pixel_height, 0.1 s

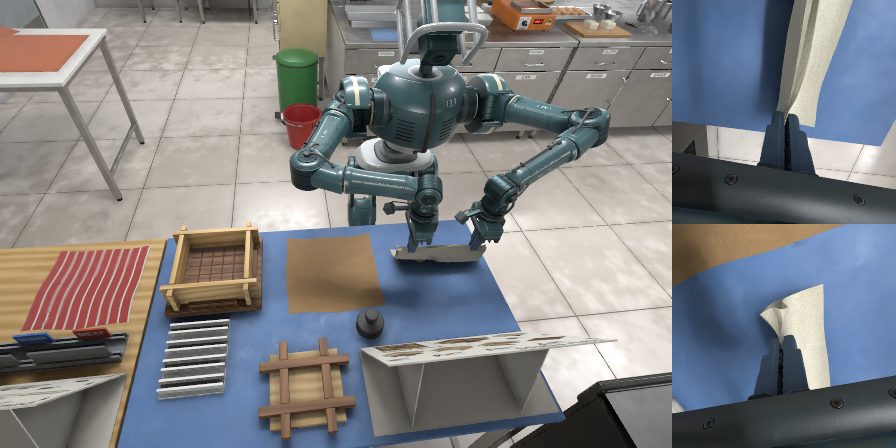R 243 778 661, -1 100 0, -6 0 100, 2. L 423 779 676, 0 100 1, -5 -1 100, 3. Base. Camera 862, 3 72 69, 100 -4 0

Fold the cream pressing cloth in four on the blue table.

R411259062499500500498 L473256060500500500503 B500500500
